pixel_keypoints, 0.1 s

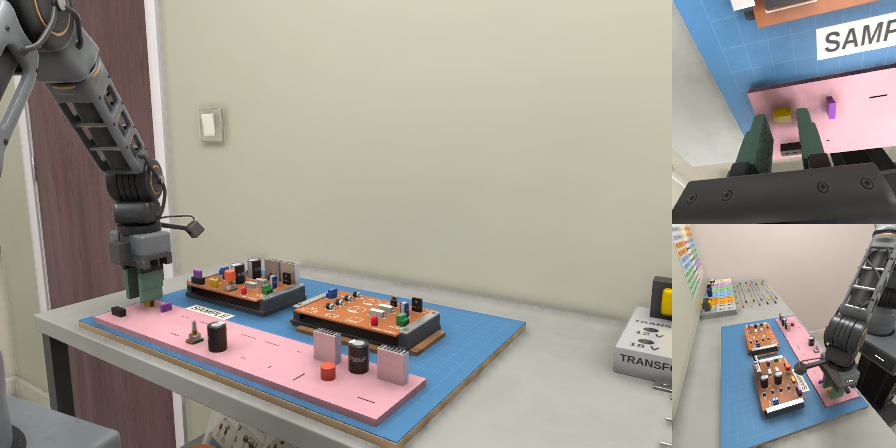R -323 114 889, 2 99 17, 80 9 -59, 28. Base. Camera 306, -1 -99 -17

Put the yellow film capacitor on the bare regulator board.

R303502501302603499316609503 B500500500
